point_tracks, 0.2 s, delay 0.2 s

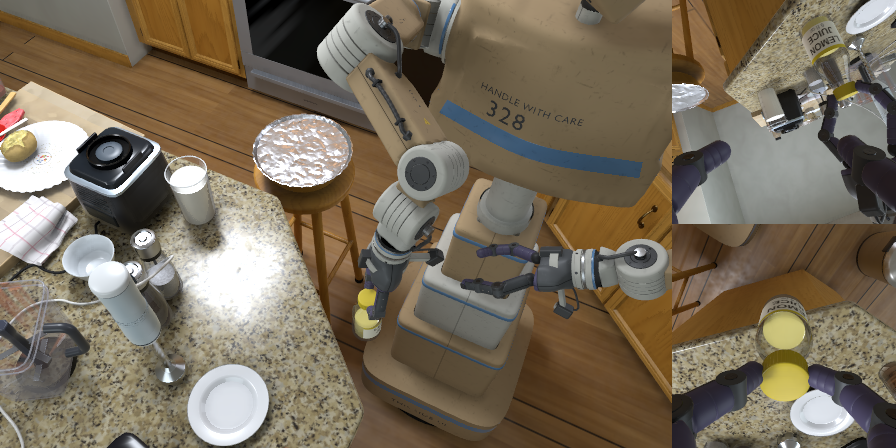R 58 122 900, -15 58 80, 6 81 -58, 26, tips 0 -21 145, 0 22 145. L 234 73 882, -84 4 55, -46 49 -74, 74, tips 0 45 146, 0 -45 147. Camera 1024, 0 -58 -81
0: (385.6, 257.6, 0.805)
1: (368.4, 283.6, 0.914)
2: (371.0, 308.1, 0.887)
3: (0.000, -0.021, 0.145)
4: (0.000, 0.022, 0.145)
10: (554.6, 267.9, 0.816)
11: (469.3, 283.6, 0.847)
12: (484.5, 252.0, 0.917)
13: (0.000, 0.045, 0.146)
14: (0.000, -0.045, 0.147)

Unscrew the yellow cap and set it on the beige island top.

0: (396.5, 244.3, 0.802)
1: (381.3, 273.5, 0.910)
2: (378.5, 289.5, 0.892)
3: (0.000, 0.009, 0.129)
4: (0.000, -0.023, 0.118)
10: (510.0, 287.8, 0.920)
11: (439.9, 314.2, 0.917)
12: (438.3, 270.3, 0.980)
13: (0.000, 0.046, 0.146)
